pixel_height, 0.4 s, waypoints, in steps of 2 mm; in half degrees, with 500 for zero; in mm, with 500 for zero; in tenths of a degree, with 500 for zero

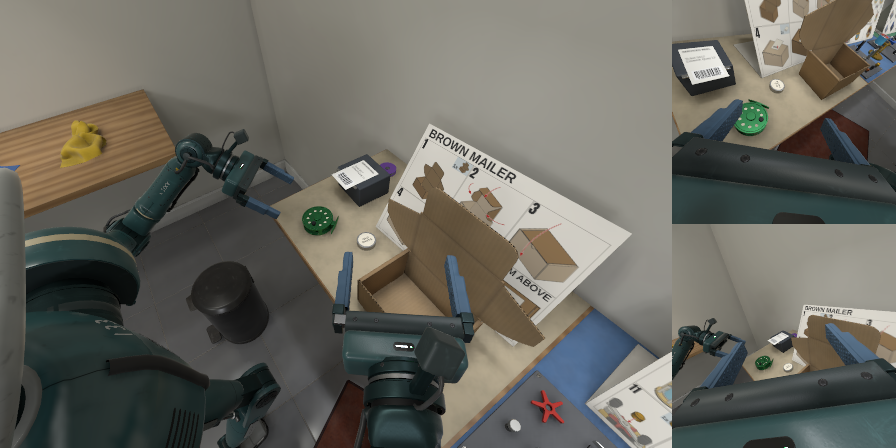R 60 321 194, 11 7 99, 99 -4 -10, 110. L -153 510 510, 83 54 -16, -16 -6 -99, 110. Base. Camera 1502, -4 77 63, 100 5 0

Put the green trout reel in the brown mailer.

R398265590 L310209440507475536500 B500500500
